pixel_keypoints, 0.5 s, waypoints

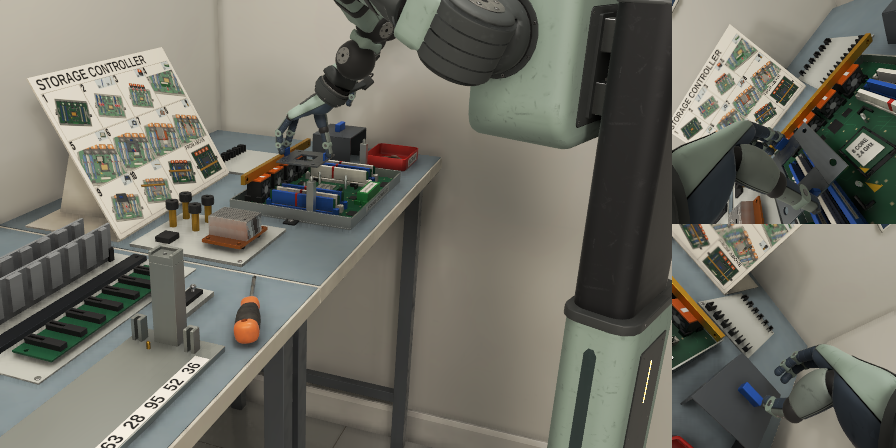R 10 -284 1721, -3 93 36, -93 -16 32, 28, tips 12 19 104, 20 60 105, 5 59 105, -8 34 56. L -56 -141 1419, -2 94 35, 94 13 -30, 78, tips 12 6 105, 17 -86 105, 3 -84 106, -10 -81 102. Base. Camera 481, 2 -93 -36

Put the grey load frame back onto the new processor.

R505236500515317499493313501t500500500i500501500m500500500r500500500 L490317554509410554470402551t501471502i499516503m500510500r500500500 B500500500
